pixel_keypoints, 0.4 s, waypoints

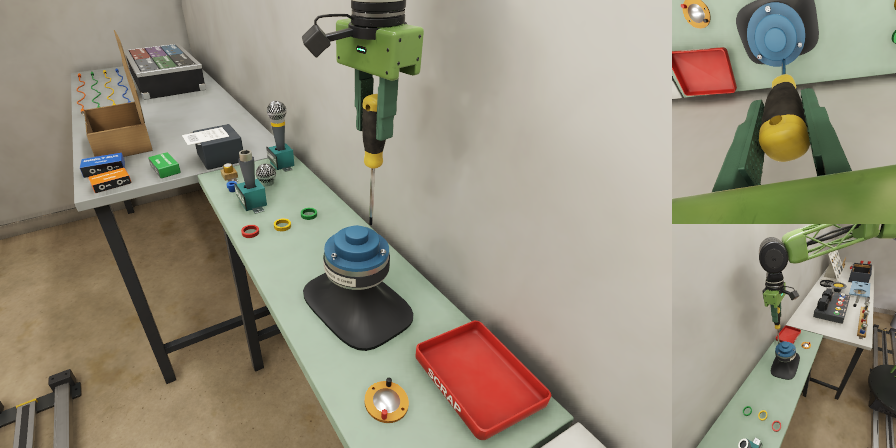R 52 -124 579, 2 82 57, -58 -45 68, 32. Base. Camera 530, -2 -82 -57

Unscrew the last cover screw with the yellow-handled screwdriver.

R531222512529363528528355495 B500500500
